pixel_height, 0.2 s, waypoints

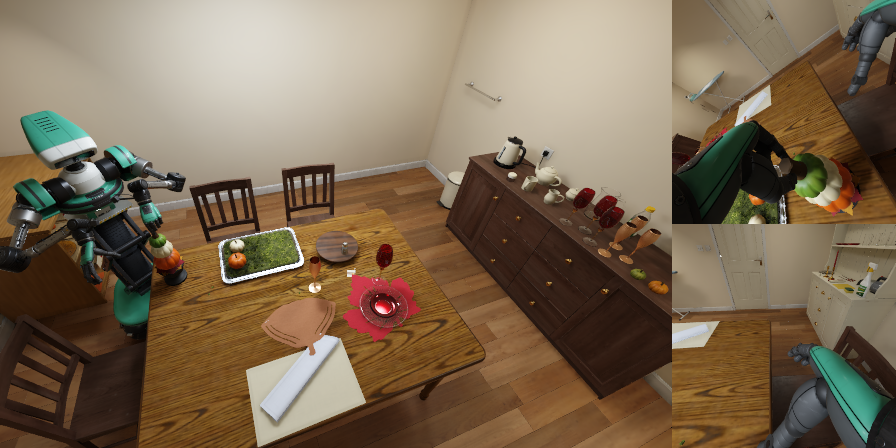R -927 1079 833, 58 82 -3, -5 0 -100, 96, tips 15 -23 117, 21 117 118, 4 117 119, -13 118 115, -28 115 95. L -822 1054 1041, 0 100 0, -55 0 84, 10, tips 16 -27 124, 16 -59 125, 7 -45 63, -10 -42 56, -22 -42 51. Base. Camera 1414, 3 68 73, 100 -5 0

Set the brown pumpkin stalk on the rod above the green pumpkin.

R109267335t500500500i500500500m500500500r500500500l500500500 L153231360500500500507t500505500i500495500m500500502r500500501l500501501 B500500500
